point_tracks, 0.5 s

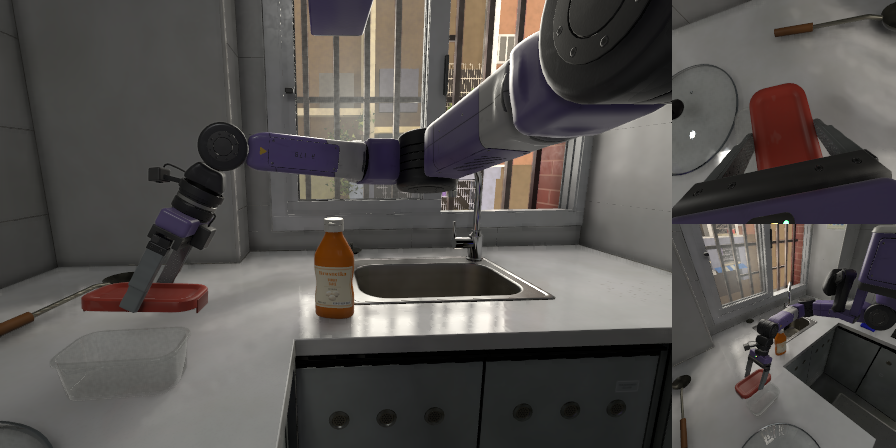R -301 108 514, -48 88 4, -8 -9 99, 97. Camera 307, -1 -98 -18
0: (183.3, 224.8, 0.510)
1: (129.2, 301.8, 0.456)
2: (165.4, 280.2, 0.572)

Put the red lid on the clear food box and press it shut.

0: (169.7, 238.2, 0.453)
1: (105.8, 325.9, 0.400)
2: (147.2, 300.4, 0.506)
